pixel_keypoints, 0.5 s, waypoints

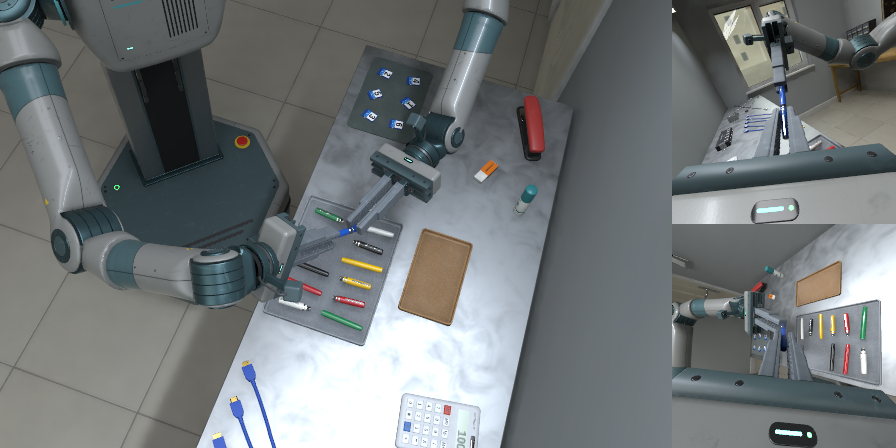R -13 24 1142, 58 -20 79, -32 84 44, 11. L 39 -1 1206, -64 67 -38, -76 -48 44, 12. Camera 1263, 6 -46 -89

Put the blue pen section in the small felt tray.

R447544502494512504490527500 L561433500516493498525502502
